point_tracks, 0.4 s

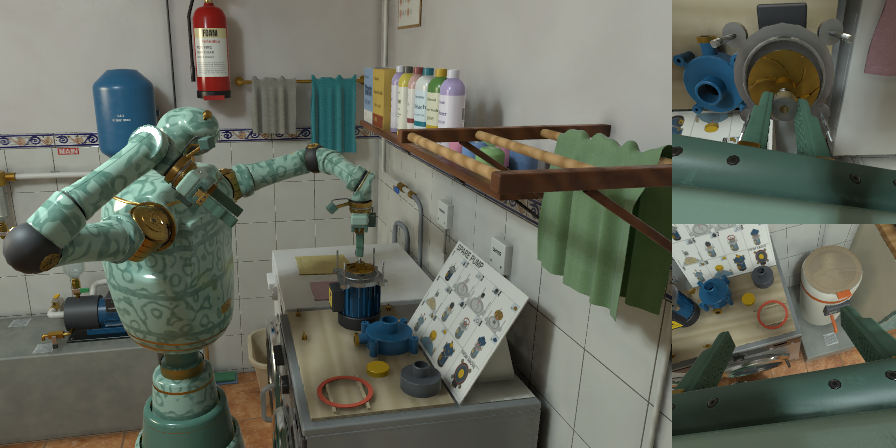R -211 -18 1191, 75 64 18, 7 19 -98, 110. L 71 78 1696, 0 96 28, 8 -28 96, 24. Base. Camera 797, 0 -96 -28
0: (186.3, 175.9, 1.170)
1: (235.6, 208.9, 1.255)
2: (229.2, 219.9, 1.128)
10: (359.4, 210.2, 1.662)
11: (359.4, 247.3, 1.717)
12: (358.7, 252.1, 1.675)
base: (0.000, 0.000, 0.000)

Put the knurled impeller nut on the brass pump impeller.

0: (186.1, 175.9, 1.170)
1: (235.4, 208.9, 1.255)
2: (228.9, 219.8, 1.128)
10: (359.3, 211.0, 1.663)
11: (359.2, 249.3, 1.707)
12: (358.9, 251.6, 1.687)
